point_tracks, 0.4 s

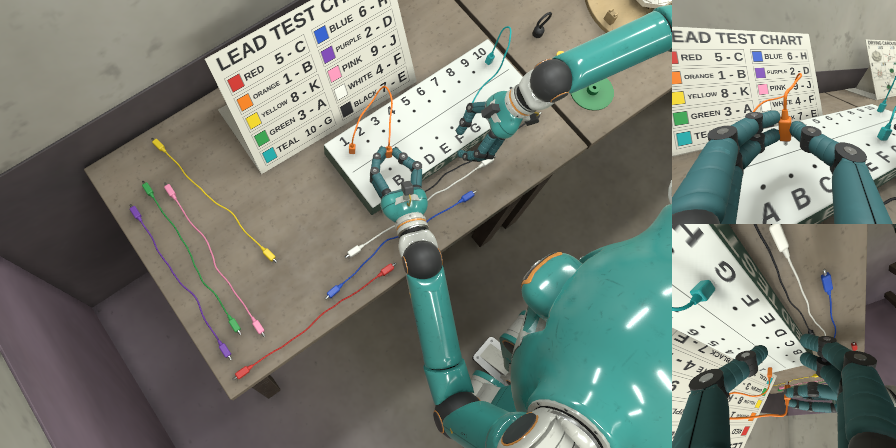R 262 -168 1341, -48 35 80, 16 94 -31, 35, tips 0 -27 145, 12 26 147, -12 26 147. L 106 -137 1324, -23 -88 42, 97 -20 12, 9, tips 0 14 144, 12 -12 147, -12 -11 147. Base. Camera 1351, 0 -32 -95
0: (505.1, 111.3, 1.244)
1: (461.3, 127.9, 1.349)
2: (467.3, 152.4, 1.332)
3: (0.000, -0.027, 0.145)
4: (0.012, 0.026, 0.147)
5: (-0.012, 0.026, 0.147)
10: (404.6, 206.5, 1.273)
11: (395.1, 153.2, 1.326)
12: (381.2, 155.9, 1.322)
13: (0.000, 0.014, 0.144)
14: (0.012, -0.012, 0.147)
15: (-0.012, -0.011, 0.147)
base: (0.000, 0.000, 0.000)

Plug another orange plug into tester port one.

0: (509.3, 111.3, 1.242)
1: (465.0, 127.8, 1.347)
2: (470.9, 152.5, 1.329)
4: (0.012, 0.025, 0.147)
5: (-0.012, 0.025, 0.147)
10: (409.3, 213.0, 1.320)
11: (395.8, 162.0, 1.372)
12: (386.6, 164.1, 1.369)
13: (0.000, 0.004, 0.140)
14: (0.012, -0.005, 0.144)
15: (-0.012, -0.002, 0.144)
